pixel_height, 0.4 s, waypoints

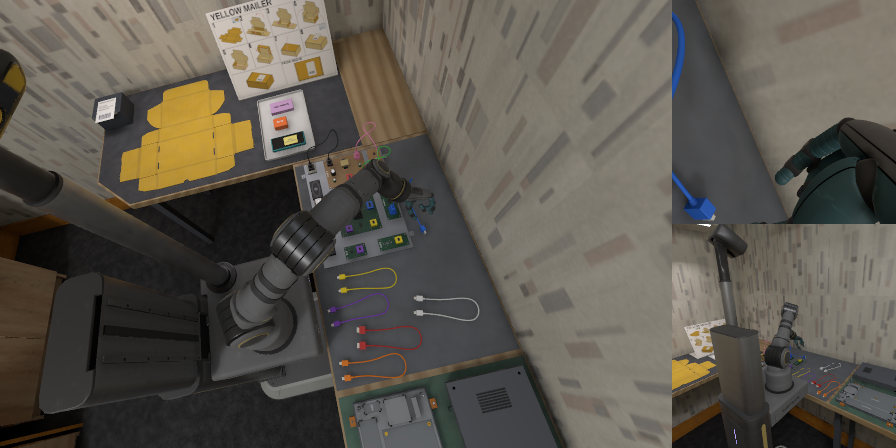R 148 808 367, 18 91 -38, 96 -9 26, 22, tips 13 15 104, 13 63 106, 6 37 62. Base. Camera 903, -11 91 39, 99 12 0

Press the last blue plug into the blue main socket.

R422220046489485506501t500500500i500500500m500500500
